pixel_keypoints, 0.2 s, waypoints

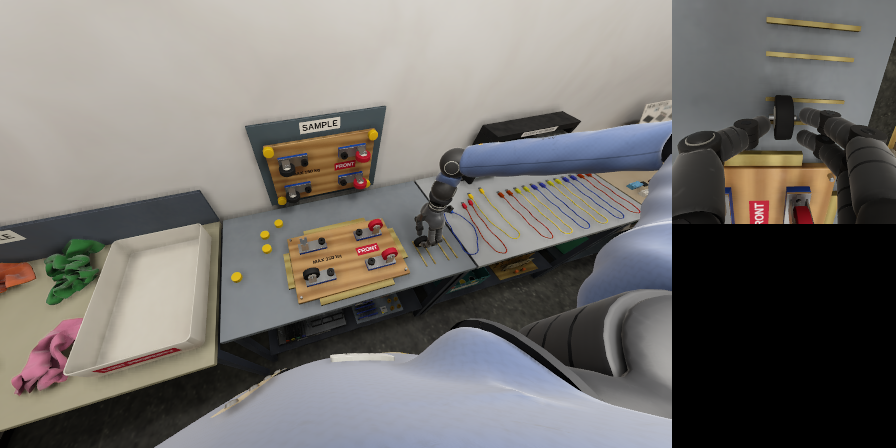R 372 56 952, 3 66 75, 27 72 -64, 33, tips 0 -28 175, 15 28 177, -15 27 177. Camera 856, 0 -61 -79

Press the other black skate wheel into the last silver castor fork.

R594490501582510505590527497t500496503i500502502m500502502
